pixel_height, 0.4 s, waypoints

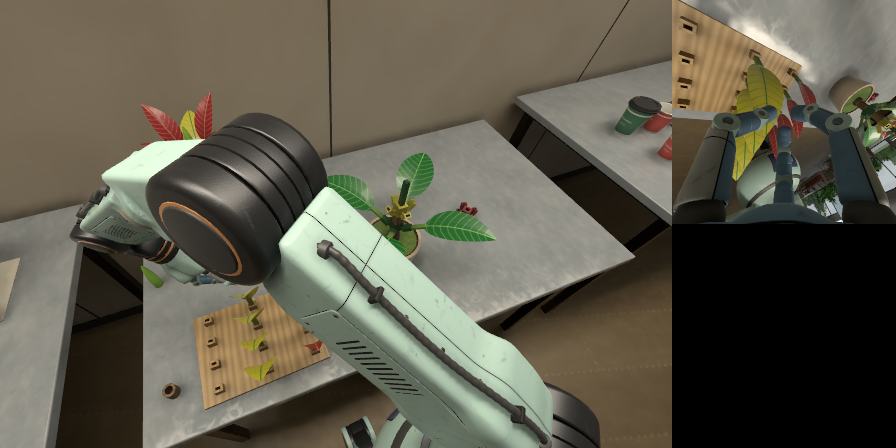R -226 592 316, 44 89 15, 83 -46 31, 19, tips 0 -18 147, 15 9 146, -16 9 146. Base. Head -20 53. Camera 811, 0 80 60, 100 0 0

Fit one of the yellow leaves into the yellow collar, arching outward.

R209297143509513484501t500500500i500500500m500500500 B500500500
